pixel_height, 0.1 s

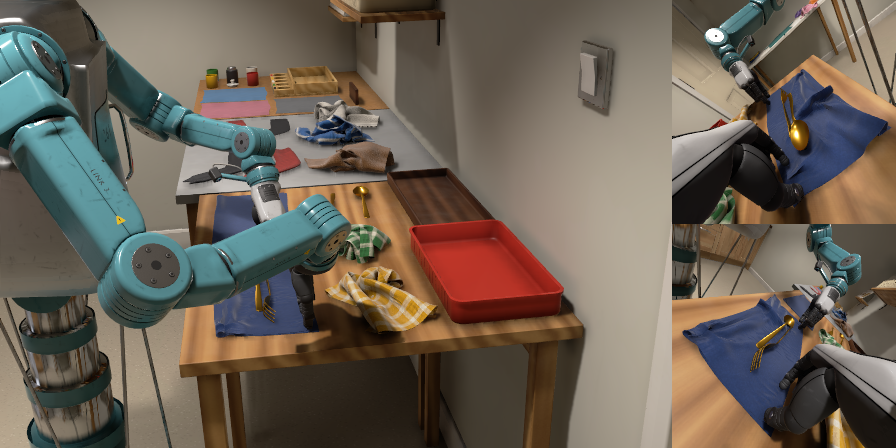R -70 587 1096, 0 100 0, -19 0 98, 18, tips 15 24 125, 15 71 125, 7 44 74. L -148 587 1345, 0 100 0, -41 0 91, 18, tips 15 -24 124, 15 -70 125, 7 -44 74. Base. Camera 603, -1 37 93, 100 3 0

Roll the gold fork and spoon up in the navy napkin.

R305313016500500500499i500500500m500500499 L270253016500500500498t500497500i500503500m500500500 B500500500
